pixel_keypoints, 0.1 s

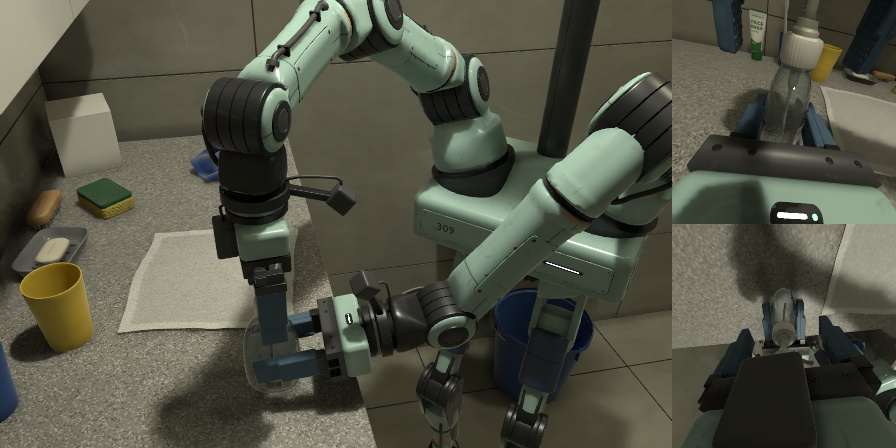R -79 88 646, 1 84 55, -26 -53 81, 94. L -86 154 687, -98 20 -3, -14 -54 83, 50. Camera 1419, -1 -84 -55

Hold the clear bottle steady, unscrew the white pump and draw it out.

R421480500404663503451570497 L525659500427662498429720504
